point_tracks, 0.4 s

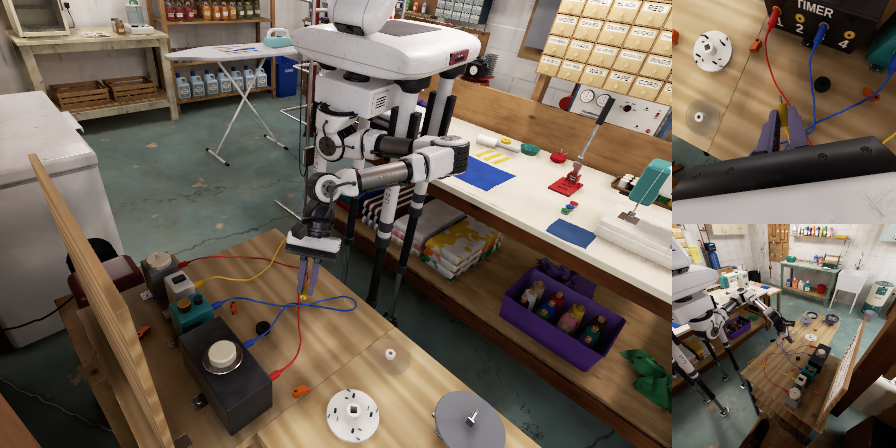R -66 141 834, -18 98 9, -97 -19 12, 12. Base. Camera 710, 9 -81 -58
0: (314.4, 233.9, 0.823)
1: (312.0, 288.9, 0.832)
2: (297.7, 285.8, 0.836)
base: (0.000, 0.000, 0.000)

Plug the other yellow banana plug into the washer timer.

0: (302.2, 240.3, 0.811)
1: (288.2, 293.5, 0.823)
2: (280.7, 289.6, 0.830)
